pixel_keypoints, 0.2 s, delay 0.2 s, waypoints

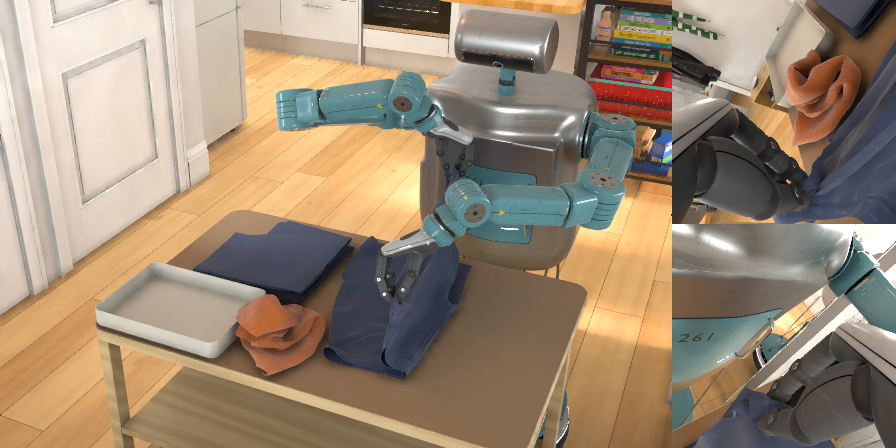R 254 -115 1870, 3 84 55, 100 -5 1, 0, tips 14 37 126, 22 52 126, 3 51 127. L 108 132 1599, -15 98 15, 97 18 -18, 0, tips 15 -37 126, 23 -51 126, 5 -50 127. Base. Camera 1829, 0 -88 -47

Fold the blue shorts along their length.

R638334485633411486640410486t502519494i498490496m501492496 L582504486577600487566597487t501480493i497512495m500507496
